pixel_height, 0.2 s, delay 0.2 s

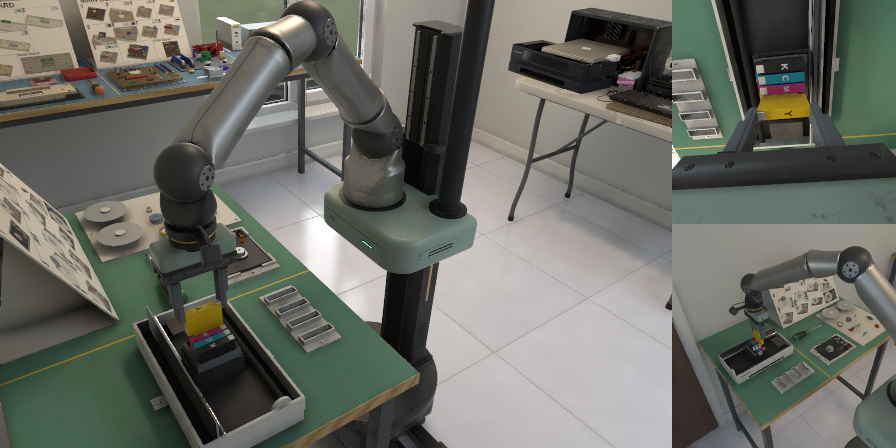R -186 543 644, 0 100 0, -82 0 -57, 56. Camera 677, 2 52 85, 100 -3 0

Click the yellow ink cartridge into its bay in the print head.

R201310123500500500490
